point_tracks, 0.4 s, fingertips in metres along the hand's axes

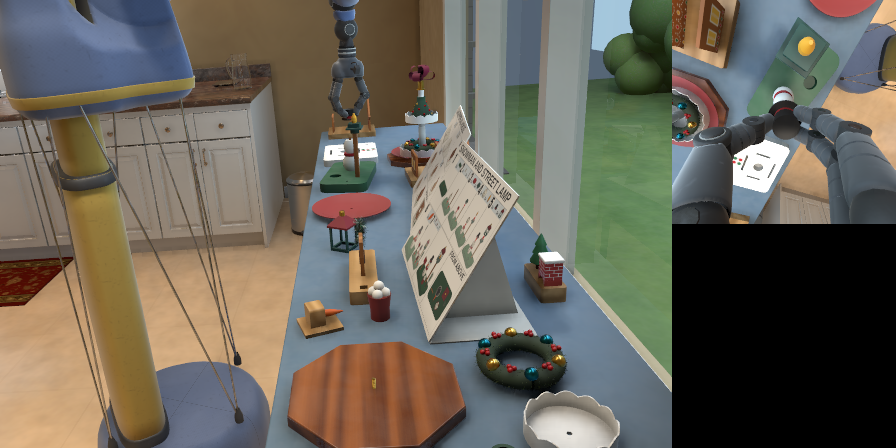R 46 -385 1987, 5 94 34, -94 16 -30, 21, tips 0 -23 176, 15 21 177, -15 21 178. Base. Camera 570, -8 -93 -35
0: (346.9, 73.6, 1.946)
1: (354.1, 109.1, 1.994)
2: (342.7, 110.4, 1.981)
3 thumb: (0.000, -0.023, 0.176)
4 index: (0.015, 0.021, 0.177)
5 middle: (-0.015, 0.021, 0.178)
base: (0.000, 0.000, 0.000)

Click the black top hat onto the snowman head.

0: (347.1, 85.4, 1.965)
1: (352.4, 120.5, 2.011)
2: (345.2, 121.3, 2.003)
3 thumb: (0.000, 0.009, 0.161)
4 index: (0.015, -0.003, 0.167)
5 middle: (-0.015, -0.006, 0.167)
